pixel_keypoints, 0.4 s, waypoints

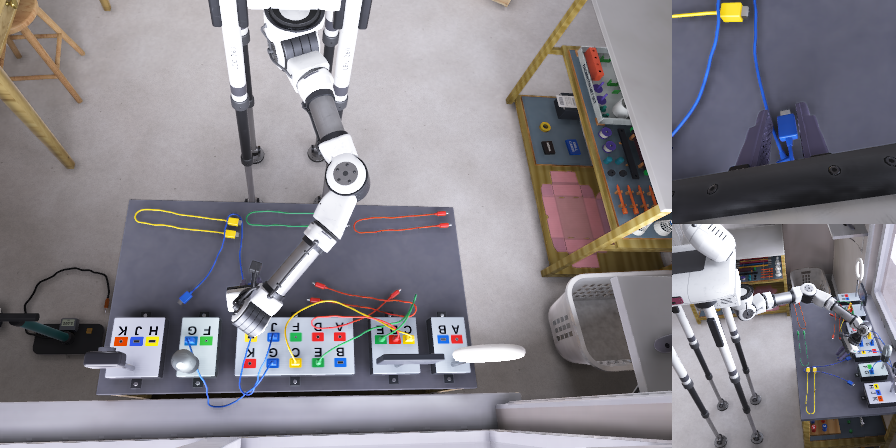R -220 154 1181, -18 -20 96, 98 -11 16, 27. Base. Camera 1980, 10 -39 -92

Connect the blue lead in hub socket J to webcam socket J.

R416619509 B500500500
